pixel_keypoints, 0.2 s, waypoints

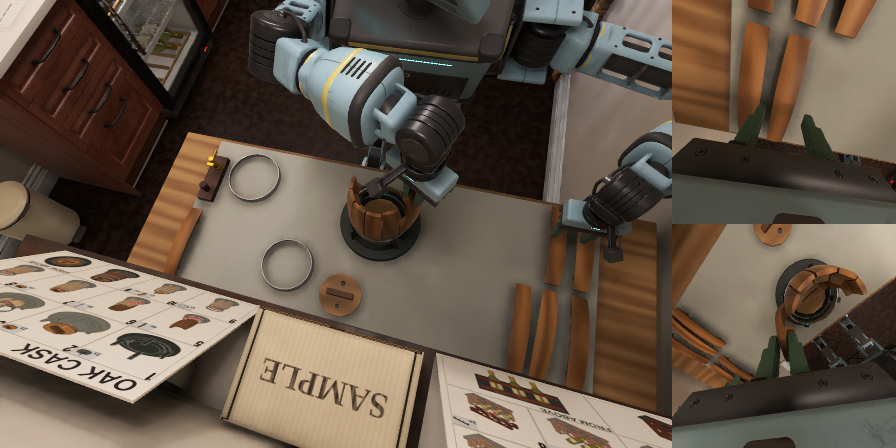R 146 -52 685, 10 34 93, -69 -65 31, 13. L 523 24 821, 11 35 93, -96 -21 20, 51. Base. Camera 929, -11 -35 -93

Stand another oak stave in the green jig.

R580410513578461514570452507 L757488516711513514746523514 B500500500
